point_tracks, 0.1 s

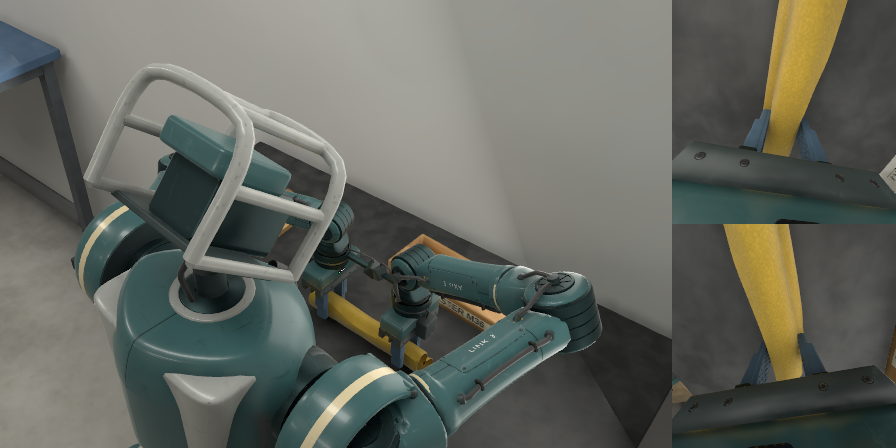R 124 229 1321, -1 77 64, 66 -48 59, 37. L -10 154 1412, -2 77 64, -66 47 -58, 37. Base. Camera 1050, 1 -77 -64
0: (409.6, 304.5, 1.244)
1: (394.8, 360.8, 1.304)
2: (414.0, 342.3, 1.338)
10: (330.7, 257.6, 1.334)
11: (319.9, 312.0, 1.395)
12: (339.8, 295.9, 1.428)
base: (0.000, 0.000, 0.000)

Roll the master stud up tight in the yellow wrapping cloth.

0: (404.2, 310.1, 1.237)
1: (395.8, 360.3, 1.308)
2: (402.7, 353.6, 1.320)
10: (325.1, 262.5, 1.327)
11: (321.1, 311.6, 1.399)
12: (328.2, 305.9, 1.410)
